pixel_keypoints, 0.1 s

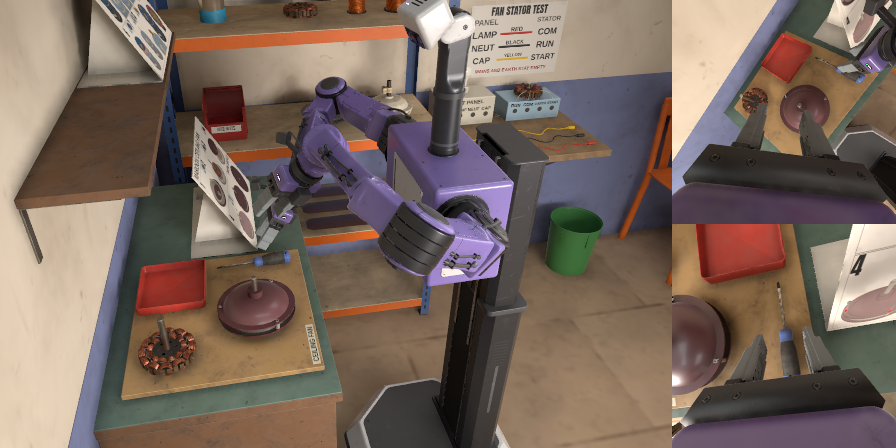R -200 38 1559, -52 76 39, -18 -54 82, 52. L -143 -33 1231, -60 54 59, 71 2 70, 47. Base. Camera 988, -1 -84 -55

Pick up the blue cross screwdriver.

R448470502428533501426511501 L464426500445476500420475500 B500500500
